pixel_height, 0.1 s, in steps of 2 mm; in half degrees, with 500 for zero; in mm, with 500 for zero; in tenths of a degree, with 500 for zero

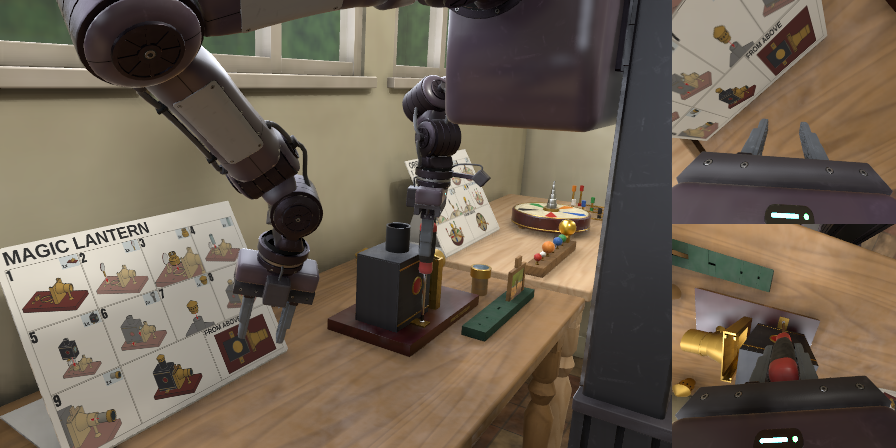R 179 307 1030, -4 100 1, -28 0 -96, 29. L -101 358 756, -24 95 21, 96 21 17, 44. Base. Camera 1292, 0 25 97, 100 -2 0

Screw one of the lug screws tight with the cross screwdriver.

R426244494499497500471 L261330467 B500500500
